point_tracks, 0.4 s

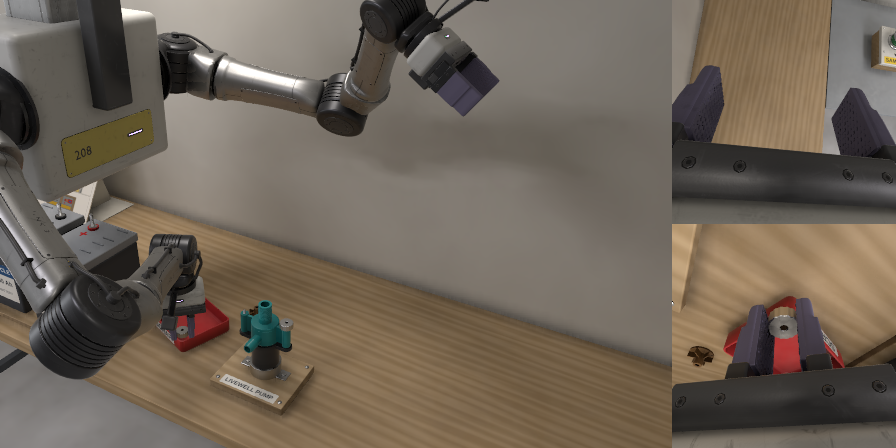R -303 206 1105, -4 88 48, -96 10 -27, 22. L 205 -191 818, 70 71 -3, -44 41 -80, 94. Base. Camera 808, 5 -88 -48
0: (175.5, 277.0, 1.047)
1: (192.1, 326.1, 1.110)
2: (170.0, 329.2, 1.099)
10: (417.4, 34.0, 0.822)
11: (465.6, 100.9, 0.773)
12: (484.8, 83.3, 0.864)
base: (0.000, 0.000, 0.000)

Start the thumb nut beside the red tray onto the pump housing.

0: (195.8, 248.8, 1.012)
1: (203.6, 299.8, 1.078)
2: (196.7, 305.6, 1.061)
10: (417.5, 33.9, 0.821)
11: (465.7, 100.8, 0.773)
12: (484.9, 83.3, 0.863)
